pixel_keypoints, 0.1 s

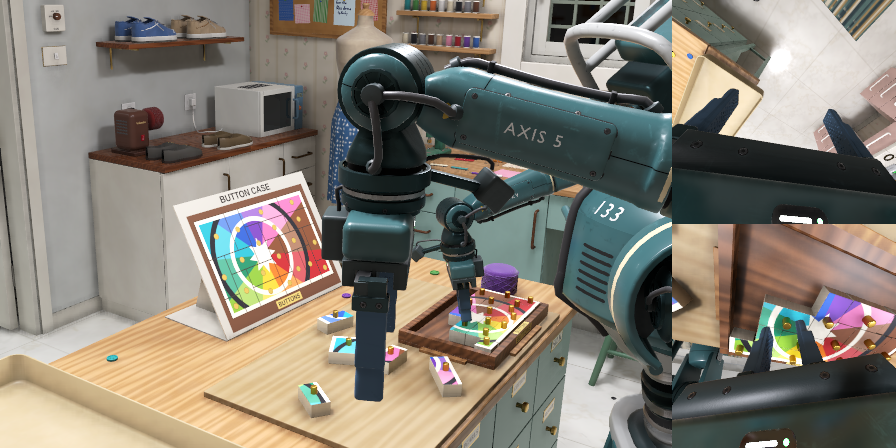R 263 179 1573, 15 95 29, 3 -30 95, 30. L 33 100 622, -2 96 30, -14 29 -95, 110. Base. Camera 1569, 2 -95 -30

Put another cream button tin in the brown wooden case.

R608547480616638481612623481 L545470500 B500500500
